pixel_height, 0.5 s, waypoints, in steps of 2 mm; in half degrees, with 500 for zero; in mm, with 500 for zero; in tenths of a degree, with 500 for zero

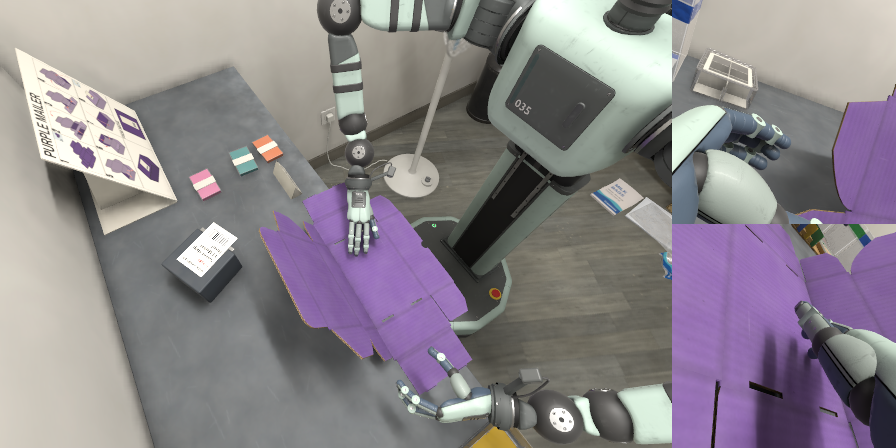R 67 735 408, 0 98 -19, -4 -19 -98, 13, tips 47 87 62, 22 113 89, 0 114 99, -15 121 83. L 142 600 62, -63 25 74, 74 -8 66, 66, tips 13 0 105, 18 -78 106, 4 -79 105, -10 -79 102. Base. Camera 1510, 0 86 50, 100 0 0

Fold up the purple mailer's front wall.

R345226398524446505510t499500500i501505495m503515488r500500499 L475335445441506537499t500500500i500500500m500500500r500501500 B500500500
